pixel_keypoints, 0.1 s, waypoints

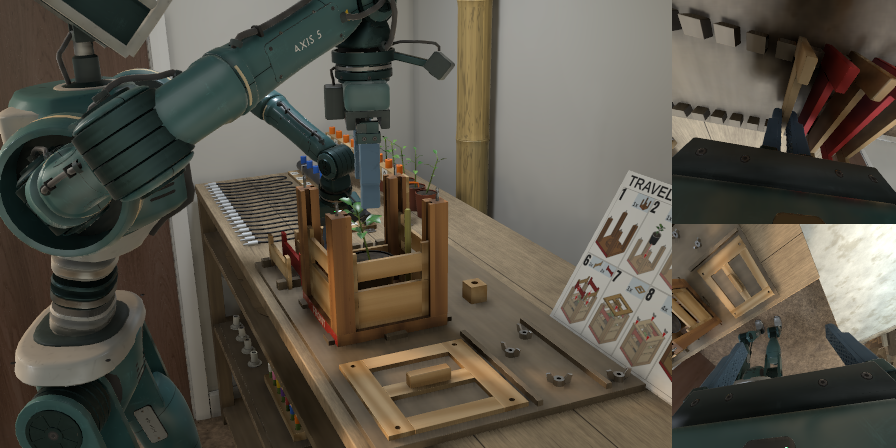R 36 -49 865, 4 94 33, 3 33 -94, 110. L -9 49 1614, -5 83 56, -95 14 -29, 8. Base. Camera 638, -4 -94 -33

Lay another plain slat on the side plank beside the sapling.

R525283499525416500532462500 L498462499491532500499531499 B500500500
